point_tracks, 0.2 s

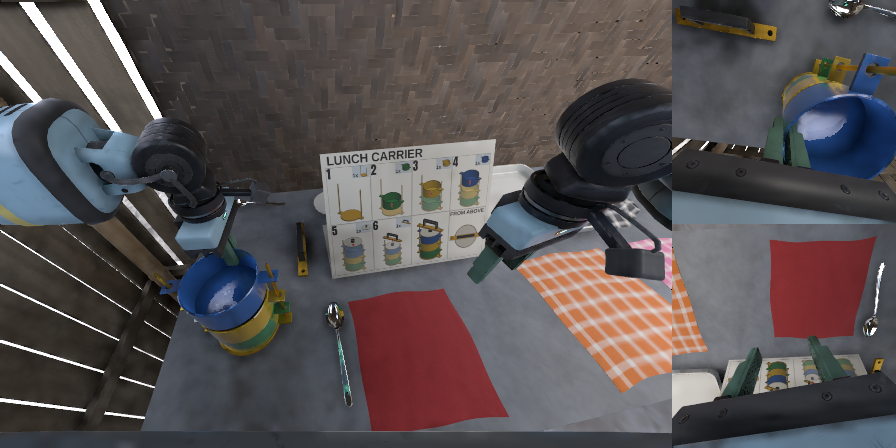R 244 66 343, 0 69 72, -94 25 -24, 61. L -195 62 422, 1 69 72, 9 72 -69, 5. Base. Head 0 46. Camera 1305, 0 -70 -72
0: (548.2, 208.0, 0.257)
1: (514.2, 258.7, 0.353)
2: (473.6, 274.0, 0.333)
10: (204.0, 208.5, 0.336)
11: (229.8, 261.1, 0.414)
12: (232.9, 250.4, 0.431)
base: (0.000, 0.000, 0.000)
head: (0.001, 0.799)

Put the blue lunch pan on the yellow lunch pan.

10: (205.9, 211.8, 0.341)
11: (231.4, 262.2, 0.420)
12: (233.8, 253.5, 0.434)
